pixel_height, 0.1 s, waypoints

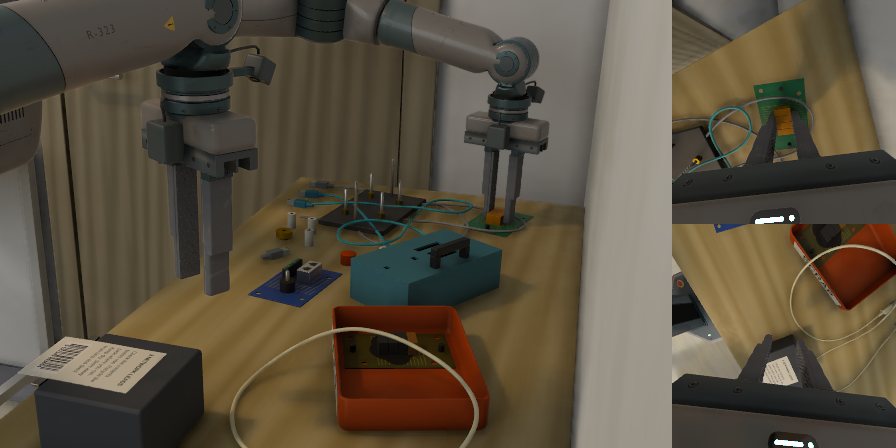R -128 324 749, -1 100 0, 67 1 -74, 42. L 287 450 1316, 0 100 0, 83 0 -55, 26. Base. Camera 466, 1 34 94, 100 -2 0

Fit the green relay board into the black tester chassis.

R201272142501500499500 L499202034500500499496 B500500500
